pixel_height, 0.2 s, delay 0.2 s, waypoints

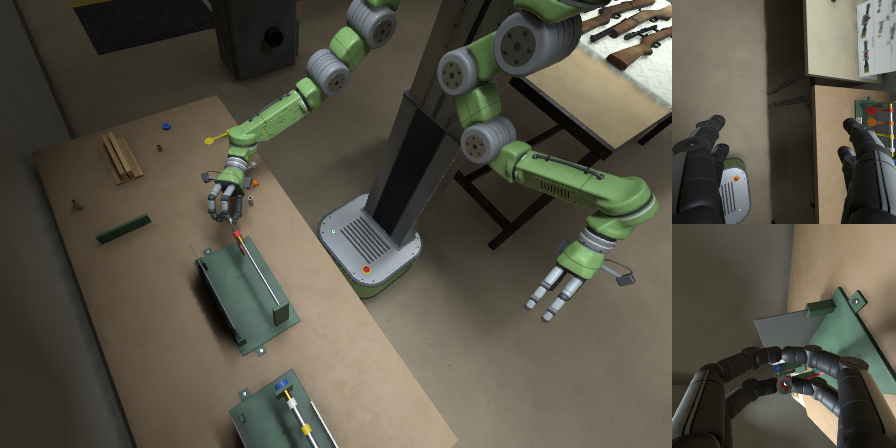R -206 819 467, -12 19 -97, 16 97 17, 0, tips 18 -8 130, 18 5 130, -18 13 130, -18 -13 130. L 560 687 242, -17 86 -48, -79 -41 -46, 126, tips 18 74 147, 18 -74 147, -18 -74 147, -18 74 147. Base. Camera 948, 10 86 50, 99 -12 0

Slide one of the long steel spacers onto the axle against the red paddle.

R221223125497501495500t500502499i500498499m500498499r500502499 L549299260500500500500 B500500500
